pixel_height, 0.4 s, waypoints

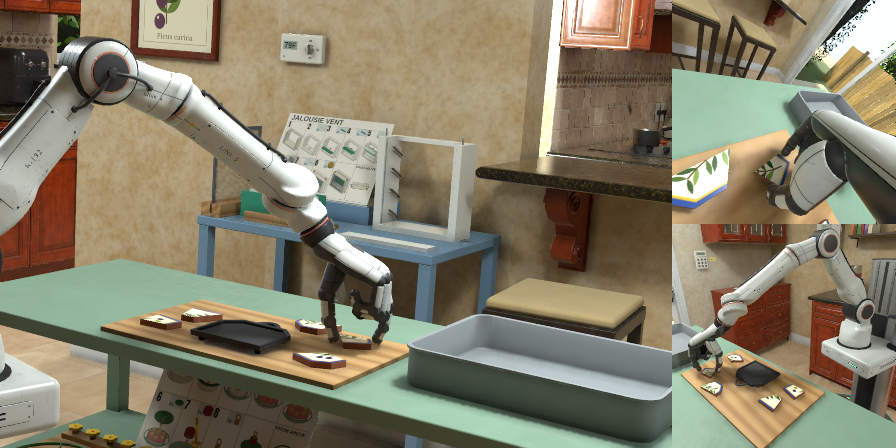R 70 532 1969, 1 100 0, 100 -1 8, 36, tips 21 27 177, 21 106 178, 9 62 105, -14 57 94, -30 55 85. Base. Camera 569, 1 17 99, 100 -6 0

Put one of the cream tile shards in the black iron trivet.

R355335030500500500503t501498499i499501500m500500500r500500500l500500499 B500500500
